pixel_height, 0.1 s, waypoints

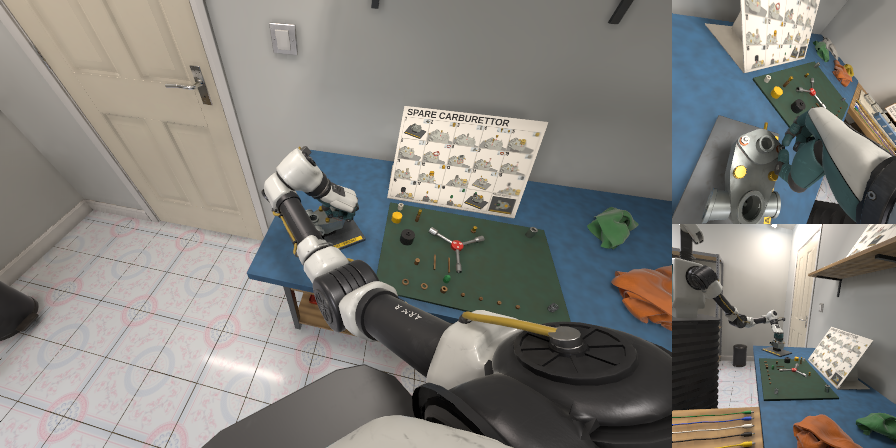R 18 594 532, -1 100 0, 99 1 14, 0, tips 17 36 106, 19 56 107, 6 43 69, -10 40 61, -21 39 56. Base. Head -26 49. Camera 694, 0 76 65, 100 0 0

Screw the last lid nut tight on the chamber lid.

R340216099499539500500t500502499i500498499m500500501r500500499l500500499 B500500500 E501500
